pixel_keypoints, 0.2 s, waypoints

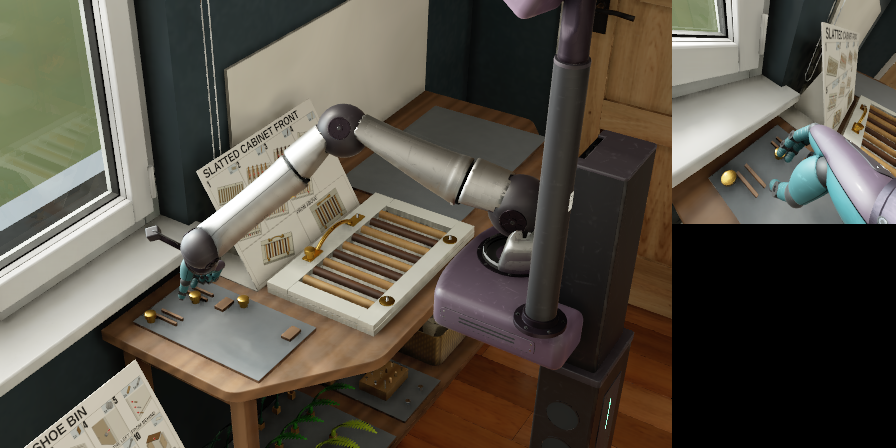R -313 133 2145, -34 74 58, 23 -53 82, 32, tips 15 23 125, 24 71 125, 6 71 126, -10 41 66, -22 39 59. Base. Camera 1382, -1 -83 -55

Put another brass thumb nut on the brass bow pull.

R342544504320618500326592503t500500500i500500500m500500500r500500500l500500500 B500500500
